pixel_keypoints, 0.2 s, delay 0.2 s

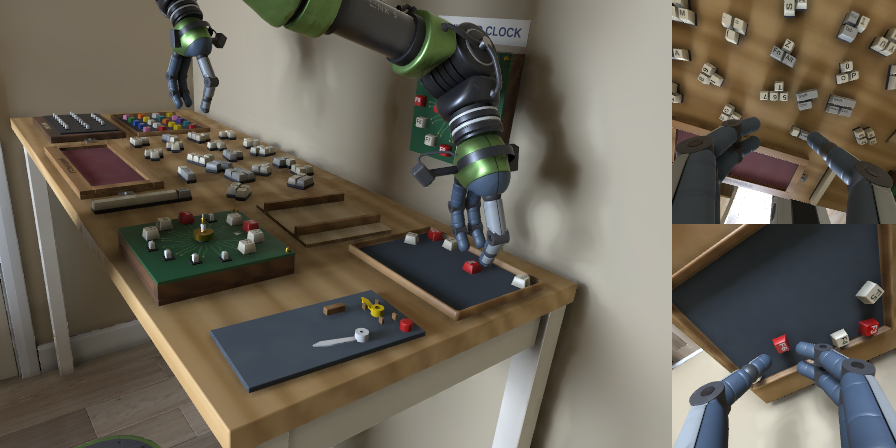R 188 30 691, 11 88 46, -20 -43 88, 26, tips 0 -22 145, 12 21 147, -12 21 147. L -278 -239 1030, -6 93 36, 77 27 -58, 50, tips 0 34 145, 12 -34 146, -12 -33 147. Base. Camera 1129, 6 -93 -37

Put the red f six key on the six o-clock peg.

R641427511644560520635543500t500508500i500492500m500492500 L356220500368320502348313498t500500500m500500500 B500500500
